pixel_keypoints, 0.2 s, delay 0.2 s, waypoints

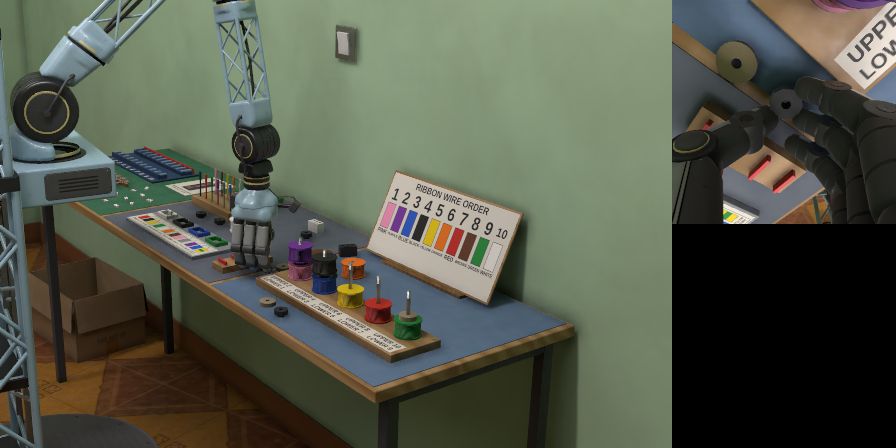R -180 83 2300, -1 95 30, -30 29 -91, 12, tips 0 -18 175, 30 18 178, 0 18 178, -30 12 177. Base. Camera 821, 1 -95 -31

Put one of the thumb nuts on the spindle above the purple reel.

R421466497422539495422542500t500507497i500493498m500497499r500499500 B500500500
